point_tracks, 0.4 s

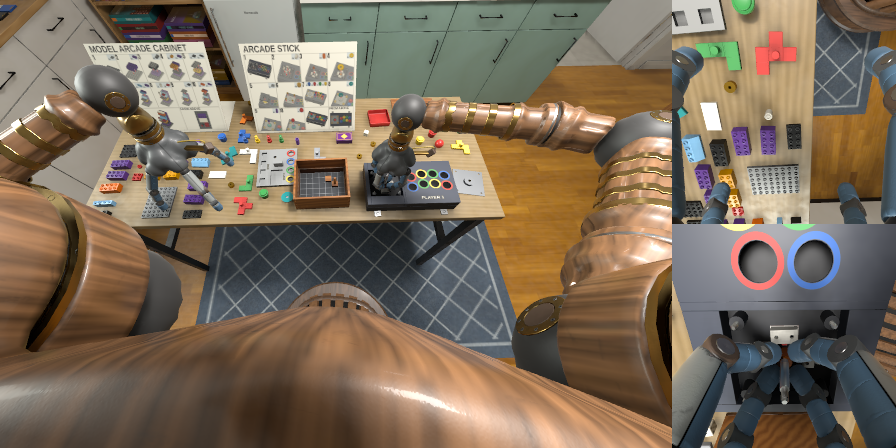R 176 -152 800, 0 41 91, -69 66 -30, 17, tips 0 -17 177, 19 0 178, 1 19 178, -17 0 178. L -410 -122 662, 0 41 91, 69 66 -30, 195, tips 0 110 179, 110 0 179, 0 -110 179, -110 0 179. Base. Camera 1522, 0 -41 -91
0: (392.2, 157.6, 0.691)
1: (387.6, 177.4, 0.806)
2: (381.1, 183.6, 0.795)
3: (0.000, -0.017, 0.177)
4: (0.019, 0.000, 0.178)
5: (0.001, 0.019, 0.178)
6: (-0.017, 0.000, 0.178)
10: (168.9, 153.5, 0.553)
11: (216.0, 204.6, 0.630)
12: (178.6, 160.8, 0.694)
13: (0.000, 0.110, 0.179)
14: (0.110, 0.000, 0.179)
15: (0.000, -0.110, 0.179)
16: (-0.110, 0.000, 0.179)
base: (0.000, 0.000, 0.000)

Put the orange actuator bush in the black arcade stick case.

0: (393.6, 153.1, 0.673)
1: (389.1, 173.6, 0.789)
2: (381.9, 180.5, 0.777)
3: (0.000, -0.019, 0.178)
4: (0.020, 0.000, 0.178)
5: (0.000, 0.021, 0.179)
